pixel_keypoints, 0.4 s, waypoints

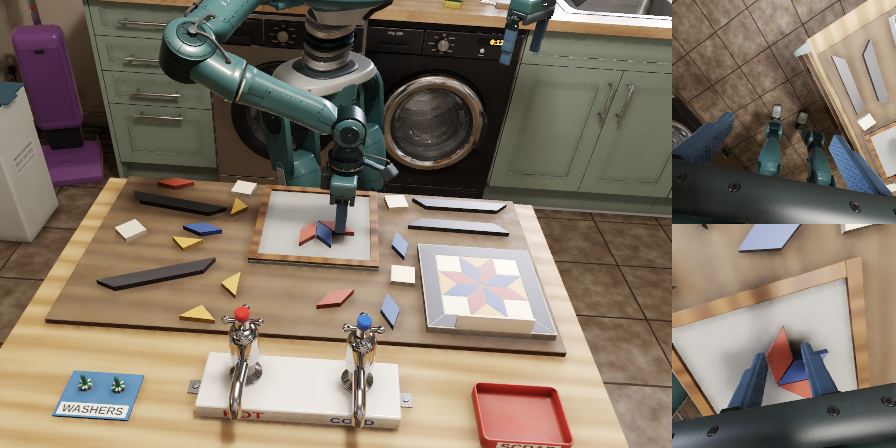R 11 -9 1139, -6 79 61, -8 61 -79, 39. L 398 -370 1223, -5 79 61, -72 40 -57, 110. Base. Camera 1546, 5 -79 -61

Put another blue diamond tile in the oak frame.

R531457427533523432515549431 L697157500 B500500500
